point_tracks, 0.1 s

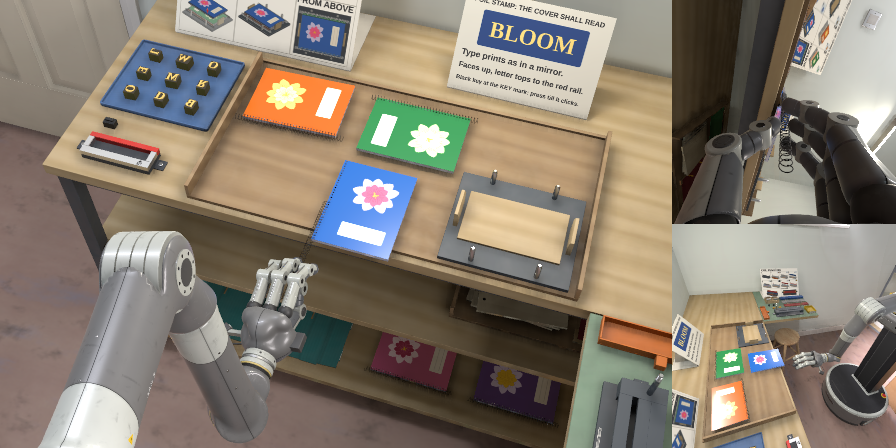R -71 90 1526, 32 -77 55, -25 -63 -74, 8, tips 0 -15 175, 30 6 176, 0 16 179, -30 7 176. Base. Camera 1303, -1 -59 -81
0: (271.5, 328.6, 1.460)
1: (297.6, 277.3, 1.536)
2: (293.3, 268.2, 1.516)
3: (0.000, -0.015, 0.175)
4: (0.030, 0.006, 0.176)
5: (0.000, 0.016, 0.179)
6: (-0.030, 0.007, 0.176)
base: (0.000, 0.000, 0.000)

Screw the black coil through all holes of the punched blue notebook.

0: (271.9, 328.7, 1.460)
1: (294.6, 275.3, 1.534)
2: (296.3, 270.1, 1.518)
3: (0.000, -0.009, 0.172)
5: (0.000, 0.007, 0.176)
6: (-0.030, 0.006, 0.176)
